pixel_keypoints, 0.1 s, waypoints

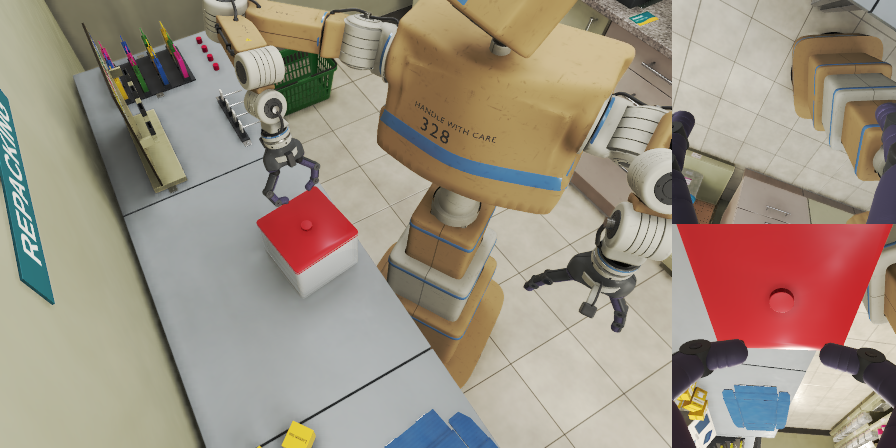R -86 -62 1087, 23 74 63, 80 -51 31, 46, tips 0 -32 130, 0 31 130. L 407 139 818, 4 55 83, -85 -42 32, 126, tips 0 75 146, 0 -74 147. Base. Camera 1925, -4 -55 -83

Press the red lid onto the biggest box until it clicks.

R444387495446465494473442496t500500500i500500500 L764570500 B500500500
